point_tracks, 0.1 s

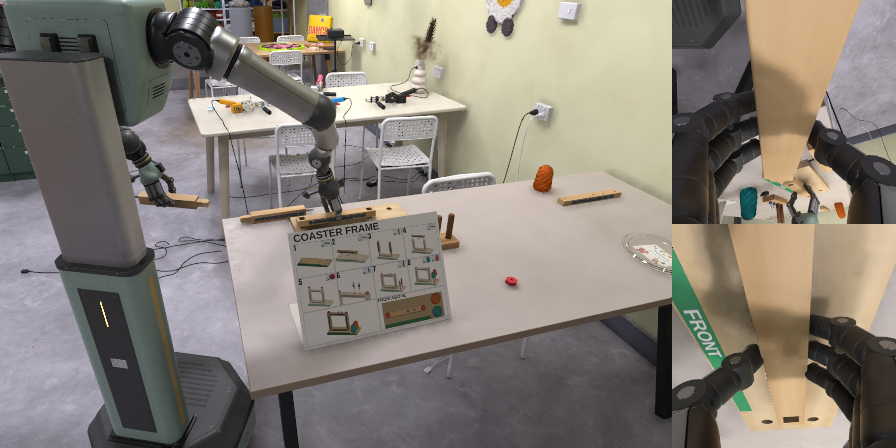R 1 -38 1688, 24 80 55, -31 -47 82, 30, tips 0 -24 144, 23 24 146, 0 24 146, -23 24 146. L -583 -93 1614, 40 75 53, 14 -62 77, 30, tips 0 24 144, 23 -24 147, 0 -24 147, -23 -24 147. Base. Camera 1594, 1 -87 -49
0: (327.1, 185.3, 1.622)
1: (337.5, 215.8, 1.668)
2: (333.2, 209.6, 1.709)
3: (0.000, -0.024, 0.144)
4: (0.023, 0.024, 0.146)
5: (0.000, 0.024, 0.146)
6: (-0.023, 0.024, 0.146)
10: (148.4, 169.1, 1.550)
11: (172.3, 192.6, 1.633)
12: (166.3, 200.9, 1.594)
13: (0.000, 0.024, 0.144)
14: (0.023, -0.024, 0.147)
15: (0.000, -0.024, 0.147)
16: (-0.023, -0.024, 0.147)
base: (0.000, 0.000, 0.000)

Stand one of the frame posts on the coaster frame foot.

0: (327.6, 187.6, 1.625)
1: (337.4, 217.0, 1.677)
2: (334.4, 212.6, 1.706)
3: (0.000, -0.003, 0.136)
4: (0.023, 0.011, 0.142)
5: (0.000, 0.012, 0.143)
6: (-0.023, 0.012, 0.143)
10: (148.3, 169.0, 1.550)
11: (171.3, 193.7, 1.627)
12: (167.1, 199.6, 1.600)
13: (0.000, 0.005, 0.137)
14: (0.023, -0.013, 0.144)
15: (0.000, -0.013, 0.144)
16: (-0.023, -0.013, 0.144)
